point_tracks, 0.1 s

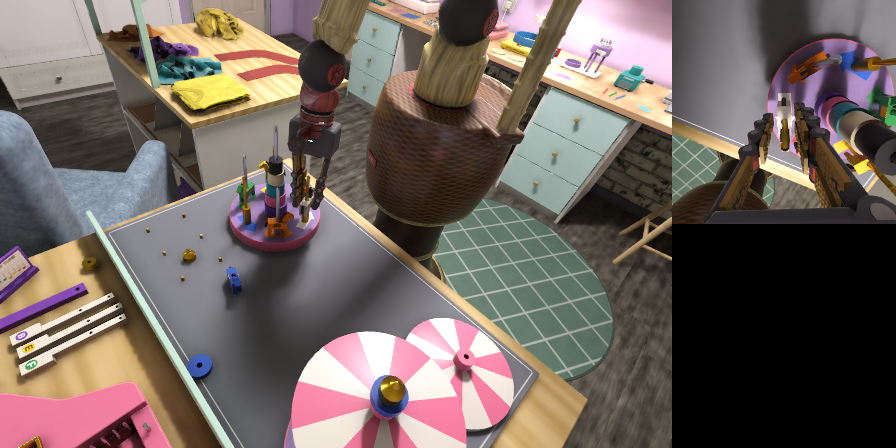R -62 -57 785, -14 76 64, -93 -32 17, 28. Camera 618, 12 -71 -70
0: (312.3, 148.1, 0.709)
1: (316.9, 200.1, 0.781)
2: (296.9, 193.5, 0.789)

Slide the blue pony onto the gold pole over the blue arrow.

0: (312.2, 148.0, 0.709)
1: (317.3, 200.2, 0.781)
2: (296.4, 193.3, 0.789)
